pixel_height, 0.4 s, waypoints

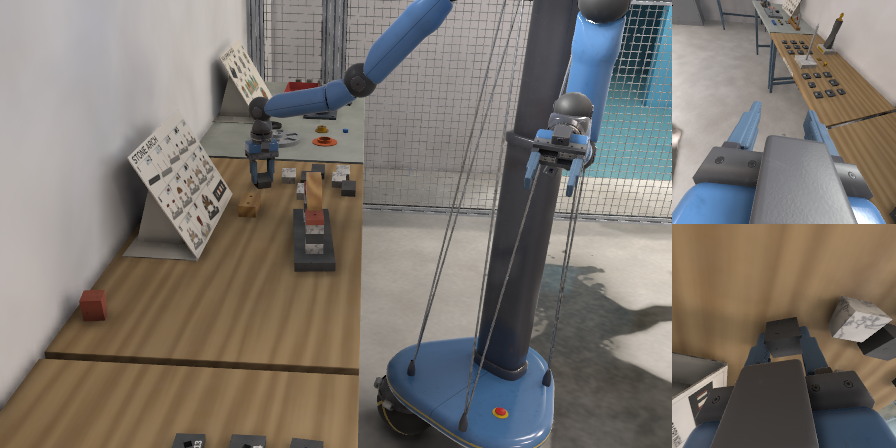R -210 769 1937, 0 100 0, 91 0 41, 43. L 398 430 1098, -40 37 -84, -90 0 43, 62. Base. Camera 796, 1 43 90, 100 -3 0

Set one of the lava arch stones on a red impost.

R267164097499455500491 L548182366
